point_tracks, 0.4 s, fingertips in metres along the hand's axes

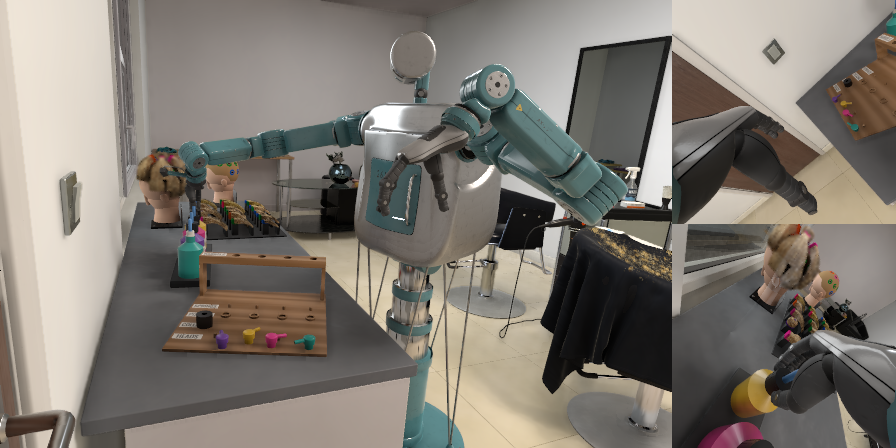R -468 -39 1445, -7 97 24, -16 -25 95, 26, tips 8 26 123, 25 65 125, 7 70 125. L 131 -31 736, -6 97 24, 93 -3 36, 96, tips 15 12 123, 21 -106 124, 4 -106 125. Base. Camera 476, 6 -97 -24
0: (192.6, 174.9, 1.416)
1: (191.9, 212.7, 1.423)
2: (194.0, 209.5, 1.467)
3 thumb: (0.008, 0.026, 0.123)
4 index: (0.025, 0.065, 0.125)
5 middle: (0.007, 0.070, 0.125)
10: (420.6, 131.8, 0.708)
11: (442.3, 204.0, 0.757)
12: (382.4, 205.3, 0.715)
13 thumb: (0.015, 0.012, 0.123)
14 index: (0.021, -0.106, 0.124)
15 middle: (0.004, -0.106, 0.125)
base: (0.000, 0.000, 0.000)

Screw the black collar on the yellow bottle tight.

0: (192.6, 172.1, 1.414)
1: (192.0, 210.2, 1.418)
2: (194.5, 206.8, 1.467)
3 thumb: (0.008, 0.023, 0.123)
4 index: (0.025, 0.068, 0.125)
5 middle: (0.007, 0.072, 0.125)
10: (420.2, 131.7, 0.708)
11: (442.0, 203.9, 0.757)
12: (382.1, 205.2, 0.716)
